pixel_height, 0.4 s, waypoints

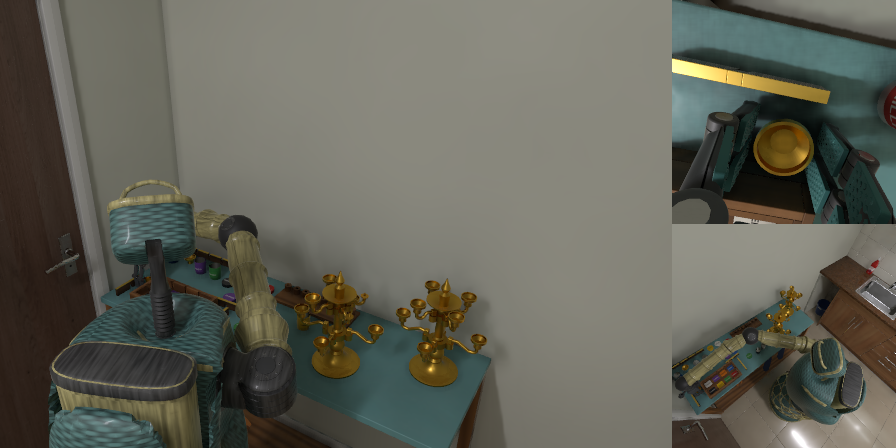R -643 1151 1716, 0 100 -1, 57 1 82, 54. Camera 1174, 2 46 89, 100 -4 0

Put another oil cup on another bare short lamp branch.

R148280021500500500460
